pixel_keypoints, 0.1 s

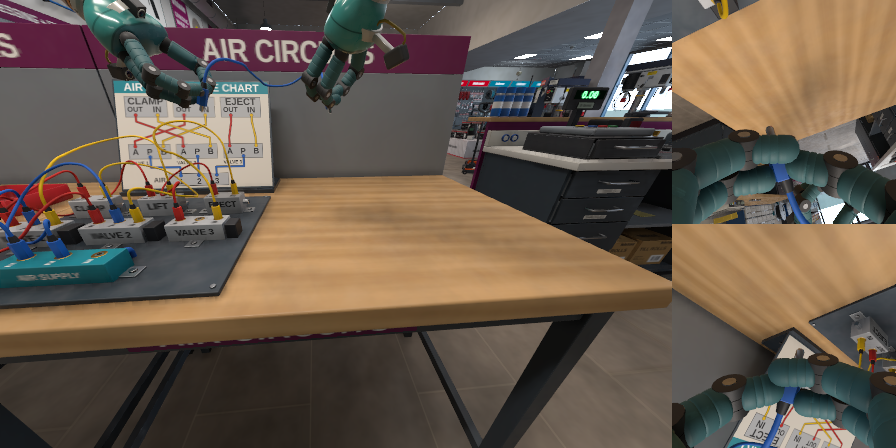R -11 -211 383, -34 42 84, -62 57 -53, 0, tips 0 -9 130, 12 0 128, -12 13 131. L -201 -194 344, 70 62 34, 24 -66 71, 0, tips 0 10 130, 12 0 128, -12 -12 131. Base. Head 0 26. Camera 1058, 0 -90 -43

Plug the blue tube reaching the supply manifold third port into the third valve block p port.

R505185505485304514475309509t500508495i500498498m500488493 L283201524369298514360303515t500493496i500501499m500512494 B500500500
